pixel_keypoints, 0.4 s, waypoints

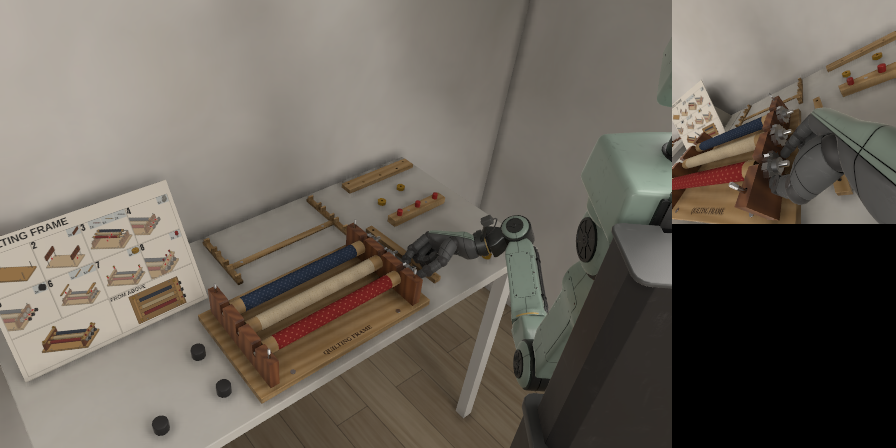R 190 110 1437, -74 65 -17, -53 -40 75, 19, tips 19 31 148, 20 84 150, 8 53 79, -13 51 70. Base. Camera 1871, 4 -77 -63

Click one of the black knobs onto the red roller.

R611516501583570499571558503t500494500i500504500m500500509r500498510 B500500500
